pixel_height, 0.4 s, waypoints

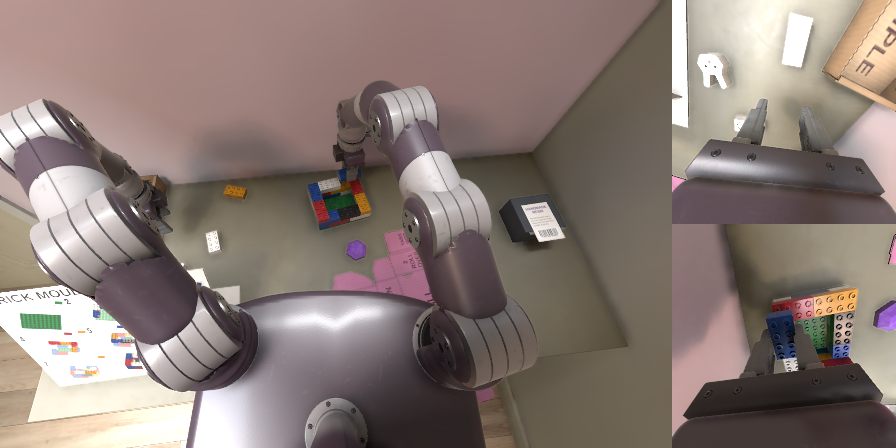R 40 748 552, 0 100 0, 29 0 -96, 30. L -462 749 389, 1 100 1, -34 0 94, 46. Base. Head 0 63. Camera 844, 0 89 45, 100 0 0

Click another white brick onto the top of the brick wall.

R348171095500500500470 L138231073500500501500 B500500500
